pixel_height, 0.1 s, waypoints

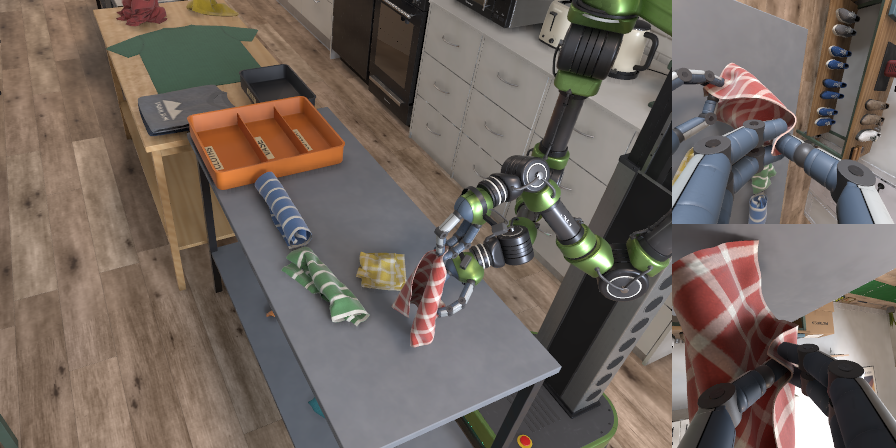R 291 956 819, -54 47 -70, 80 2 -60, 0, tips 0 -3 145, 12 3 147, -12 4 147. L 262 778 826, -50 82 -29, -73 -58 -37, 0, tips 0 1 140, 12 -6 144, -12 -5 144. Base. Camera 1083, 4 65 76, 100 -5 0

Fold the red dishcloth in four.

R440302127514488500501t500529480i500475485m500474485 L444256304515483504500t500482489i500519490m500517491 B500500500
